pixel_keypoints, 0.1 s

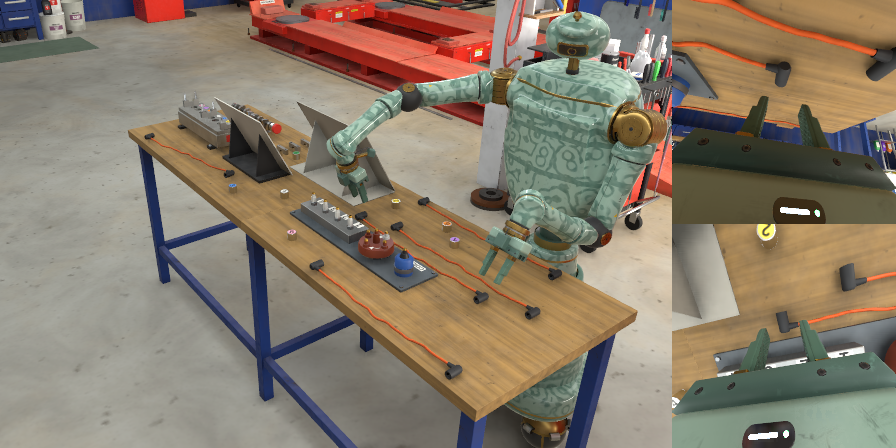R 78 -93 2131, 29 73 62, 58 38 -72, 43. L 415 138 1728, -46 88 10, 57 39 -72, 43. Base. Camera 1038, 0 -88 -48

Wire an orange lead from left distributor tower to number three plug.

R512418501517455501528465501 L675520502661586502644570502 B500500500
